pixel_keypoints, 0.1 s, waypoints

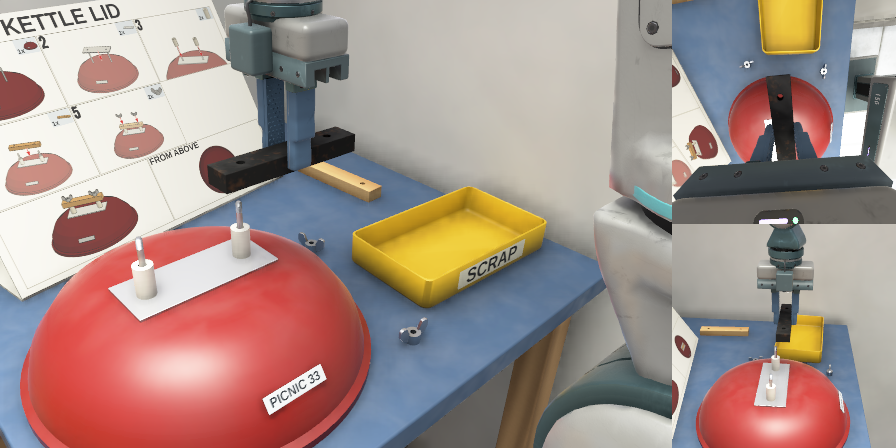R -45 -68 559, -2 87 49, 68 37 -64, 27. Base. Camera 408, 2 -87 -49

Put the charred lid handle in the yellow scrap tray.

R477184531469378512484387543 B500500500
